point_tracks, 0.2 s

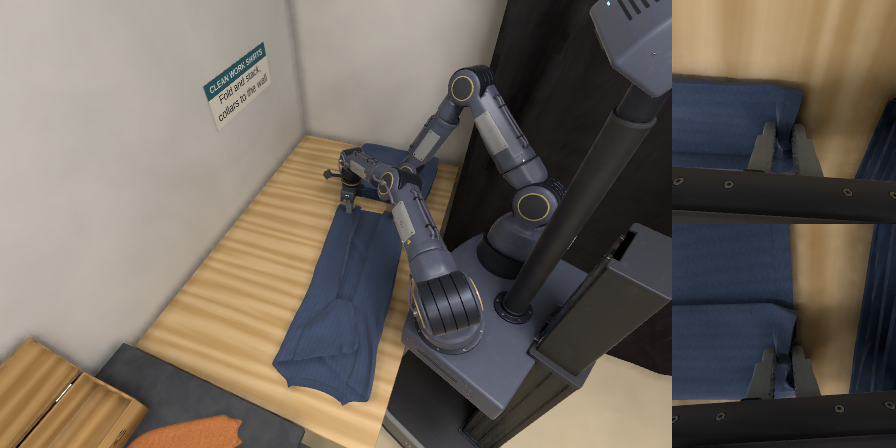R 222 -26 1316, -10 71 70, 29 -65 70, 16. L 52 -60 1357, -1 72 70, 29 -67 69, 17. Base. Camera 980, -5 -67 -74
0: (403.0, 190.7, 1.232)
1: (394.5, 219.0, 1.303)
2: (396.2, 212.7, 1.328)
10: (350.2, 181.9, 1.273)
11: (350.1, 204.1, 1.369)
12: (347.5, 210.2, 1.344)
base: (0.000, 0.000, 0.000)

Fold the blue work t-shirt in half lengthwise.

0: (402.9, 191.2, 1.234)
1: (394.6, 219.3, 1.306)
2: (396.2, 213.4, 1.330)
10: (350.3, 182.5, 1.275)
11: (350.2, 204.9, 1.370)
12: (347.8, 210.5, 1.347)
